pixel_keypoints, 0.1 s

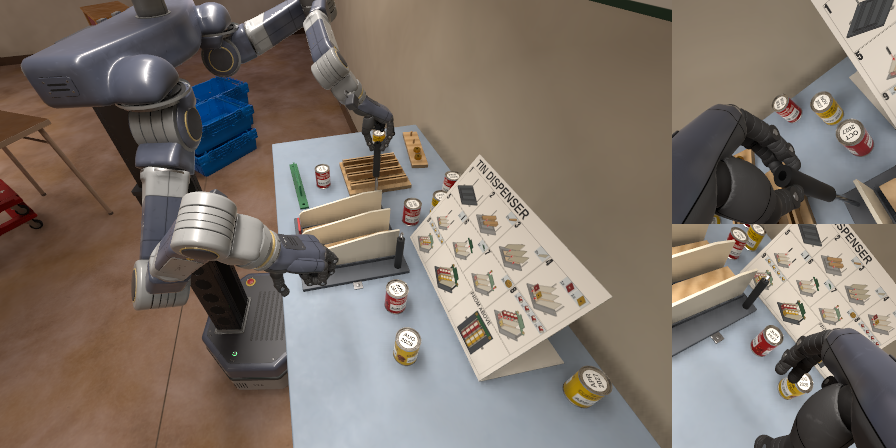R -57 101 584, 5 72 69, 86 -38 34, 59, tips 15 10 124, 24 83 125, 7 83 125, -10 40 66, -21 39 59. L 113 -214 892, 6 72 69, -98 16 -9, 11, tips 16 -33 124, 24 -59 125, 6 -59 125, -10 -43 56, -22 -42 51. Base. Camera 720, -5 -72 -69

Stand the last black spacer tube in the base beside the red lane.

R459512500446598499487567502t500500500i500501500m500501500r500500500l501499499 L541321506537385505543383504t502484495i498508497m500507497r499500500l500500500 B500500500
